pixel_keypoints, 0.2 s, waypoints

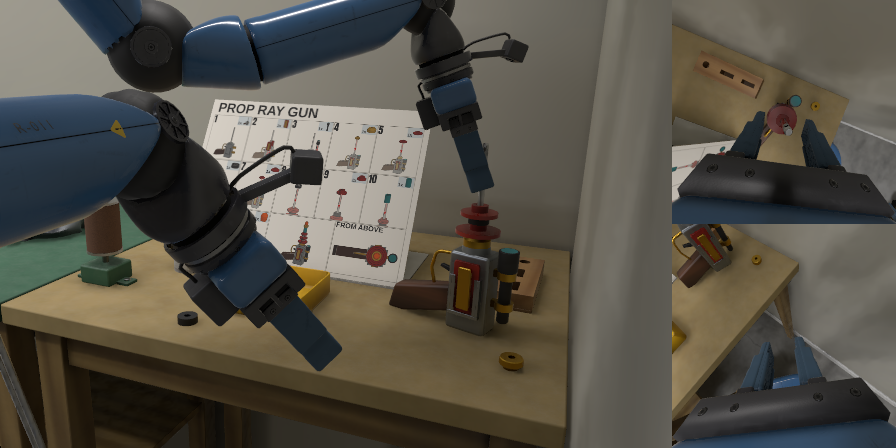R -21 101 528, 53 70 48, 44 26 -86, 31. L 181 -61 773, 34 92 20, -16 26 -95, 53. Base. Camera 356, 2 -96 -27

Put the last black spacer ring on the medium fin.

R389531500 L591270494621415494618400495 B500500500
